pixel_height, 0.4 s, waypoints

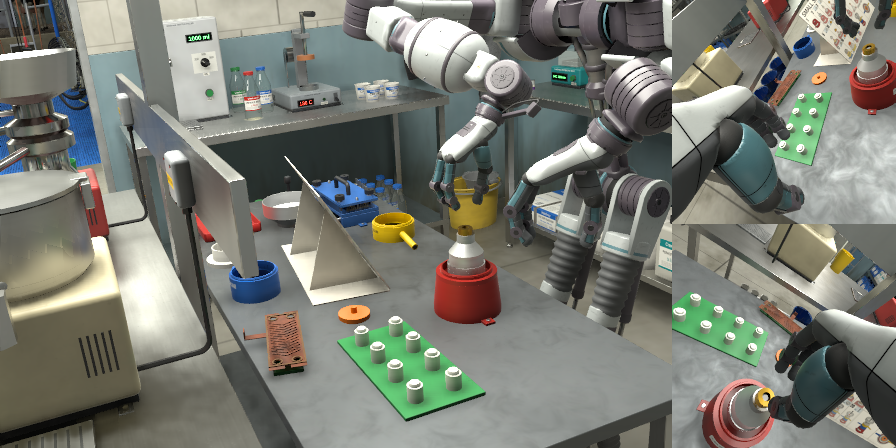R 231 457 1376, 0 100 1, -96 0 -27, 34, tips 22 31 153, 33 85 154, 9 85 154. L 315 412 1020, -1 100 0, 90 1 -44, 69, tips 21 -13 153, 34 -102 155, 9 -103 155. Base. Camera 716, -3 34 94, 100 9 0

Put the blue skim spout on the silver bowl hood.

R463186284500501500499t500500500i501501500m500500500 L556233304500500500501i500500500m500500500 B500500500
